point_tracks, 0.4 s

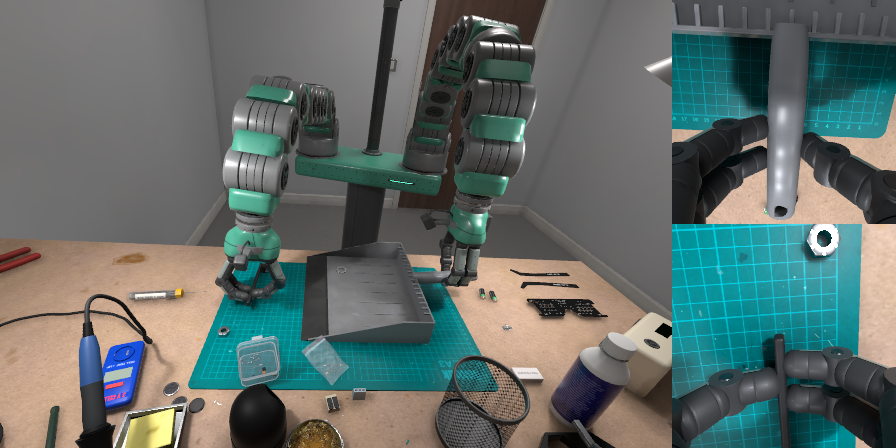R -159 137 569, -15 91 38, -99 -13 -10, 1, tips 0 -10 129, 12 7 130, -12 7 130. L 223 99 604, -8 88 48, -4 -48 88, 16, tips 0 17 145, 12 -16 146, -12 -16 146. Camera 1214, 7 -88 -48
0: (252.4, 239.0, 0.524)
1: (254.7, 297.3, 0.570)
2: (243.5, 296.1, 0.568)
3: (0.000, -0.010, 0.129)
4: (0.012, 0.007, 0.130)
5: (-0.012, 0.007, 0.130)
10: (465.4, 219.4, 0.546)
11: (445.1, 267.7, 0.619)
12: (451.7, 278.9, 0.588)
13: (0.000, 0.017, 0.145)
14: (0.012, -0.016, 0.146)
15: (-0.012, -0.016, 0.146)

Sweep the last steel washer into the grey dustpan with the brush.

0: (283.8, 240.1, 0.528)
1: (283.5, 297.9, 0.574)
2: (272.8, 296.8, 0.573)
3: (0.000, 0.005, 0.118)
4: (0.012, -0.006, 0.121)
5: (-0.012, -0.005, 0.122)
10: (465.5, 219.2, 0.546)
11: (446.5, 269.7, 0.613)
12: (450.4, 276.3, 0.594)
13: (0.000, -0.010, 0.130)
14: (0.012, 0.007, 0.136)
15: (-0.012, 0.007, 0.136)
